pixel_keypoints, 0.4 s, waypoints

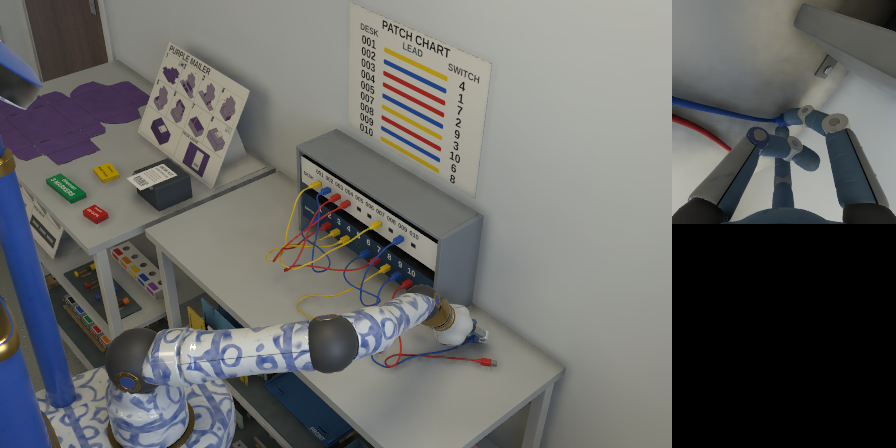R 301 253 1812, 52 38 76, 61 -80 -2, 20, tips 0 28 103, 11 2 143, -13 5 144. Base. Camera 1291, 0 -80 -59

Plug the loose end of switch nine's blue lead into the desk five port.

R611643499630673499637660499t500500500i485500493m514497492 B500500500
